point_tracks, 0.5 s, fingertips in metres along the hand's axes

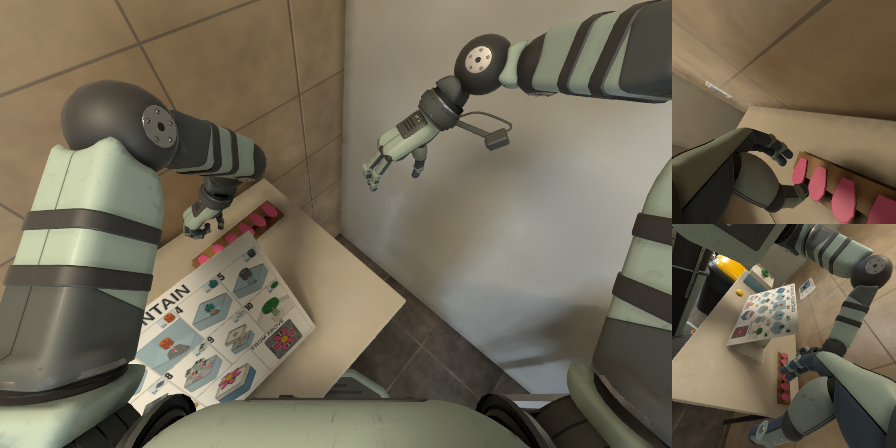R 102 -81 506, 0 53 85, -96 23 -15, 69, tips 12 -1 104, 20 80 105, 6 80 105, -8 34 55. L -299 13 686, 0 53 85, 92 -34 22, 33, tips 13 -16 104, 20 -62 105, 5 -63 105, -8 -34 55. Base. Head 0 57. Camera 700, 0 -54 -84
0: (408.4, 119.7, 0.404)
1: (416.6, 171.5, 0.512)
2: (369.6, 182.2, 0.499)
3 thumb: (0.012, -0.001, 0.104)
4 index: (0.020, 0.080, 0.105)
5 middle: (0.006, 0.080, 0.105)
6 ring: (-0.008, 0.034, 0.055)
10: (187.2, 197.9, 0.584)
11: (220.3, 224.6, 0.692)
12: (197.6, 232.3, 0.680)
13 thumb: (0.013, -0.016, 0.104)
14 index: (0.020, -0.062, 0.105)
15 middle: (0.005, -0.063, 0.105)
16 ring: (-0.008, -0.034, 0.055)
base: (0.000, 0.000, 0.000)
head: (-0.001, 0.998)

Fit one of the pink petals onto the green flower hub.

0: (408.4, 119.8, 0.404)
1: (416.6, 171.6, 0.512)
2: (369.5, 182.2, 0.499)
10: (184.4, 220.0, 0.598)
11: (215.8, 240.0, 0.709)
12: (196.7, 254.0, 0.689)
13 thumb: (0.013, -0.016, 0.105)
head: (-0.003, 0.997)
